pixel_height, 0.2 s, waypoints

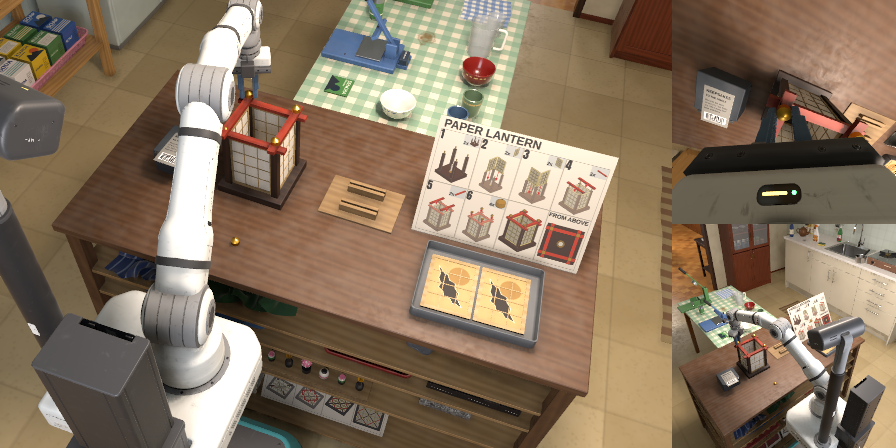R -152 1059 1314, 0 100 0, 99 0 13, 21. Base. Camera 1282, 5 76 64, 100 -6 0

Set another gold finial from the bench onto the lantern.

R248091224500486500515 B500500500
